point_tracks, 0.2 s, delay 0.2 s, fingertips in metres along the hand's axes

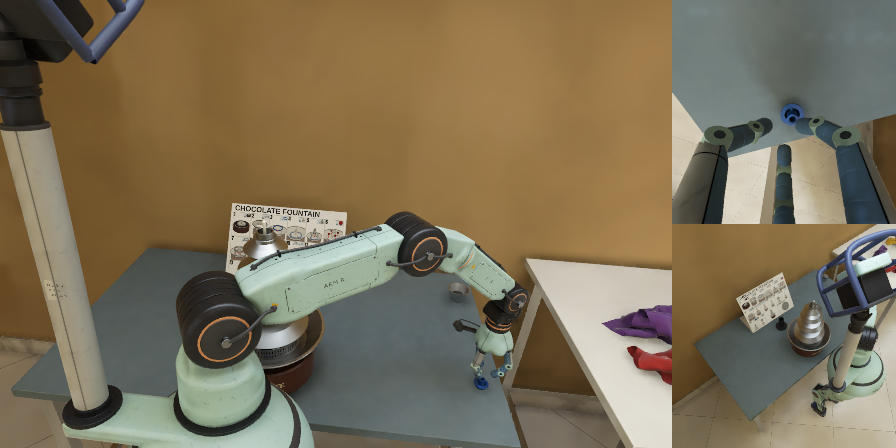R 396 387 1098, -4 89 46, 81 -24 54, 31, tips 0 -24 147, 20 12 147, -20 12 147. Base. Camera 913, 4 -88 -47
0: (493.5, 334.1, 1.042)
1: (477.7, 372.6, 1.084)
2: (489.5, 364.2, 1.111)
3 thumb: (0.000, -0.024, 0.147)
4 index: (0.020, 0.012, 0.147)
5 middle: (-0.020, 0.012, 0.147)
base: (0.000, 0.000, 0.000)

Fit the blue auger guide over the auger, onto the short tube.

0: (494.3, 335.7, 1.044)
1: (478.8, 374.0, 1.086)
2: (490.7, 365.5, 1.113)
4 index: (0.021, 0.012, 0.146)
5 middle: (-0.021, 0.012, 0.146)
